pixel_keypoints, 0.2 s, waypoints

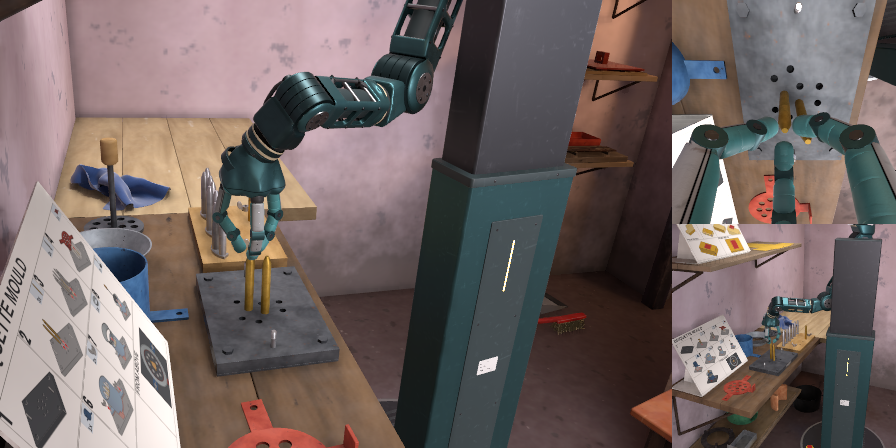R -132 33 934, -8 92 39, 97 16 -16, 17, tips 0 -15 152, 15 9 152, -15 9 152. Base. Camera 539, 8 -92 -39

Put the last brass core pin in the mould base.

R419372506404481507431487505t500496500i503502500m497502500 B500500500
